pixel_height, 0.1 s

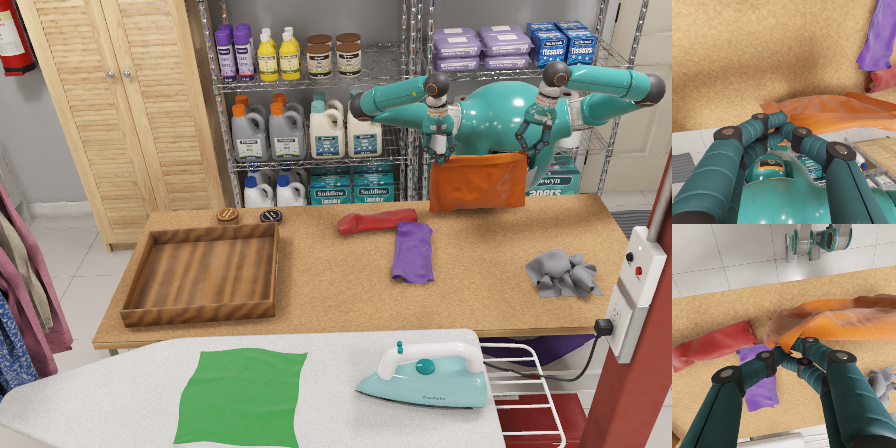R 266 895 1572, 7 100 -2, 99 -8 -10, 0, tips 0 -4 142, 12 8 146, -12 3 144. L 522 867 1550, -20 98 0, -98 -20 9, 0, tips 0 4 142, 12 -5 145, -12 -6 145. Base. Camera 1102, -3 58 81, 100 5 0

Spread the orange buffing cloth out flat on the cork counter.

R440162196499500503501t500514492i500483492m500488494 L528154222498500498500t500486492i500514493m500514493 B500500500
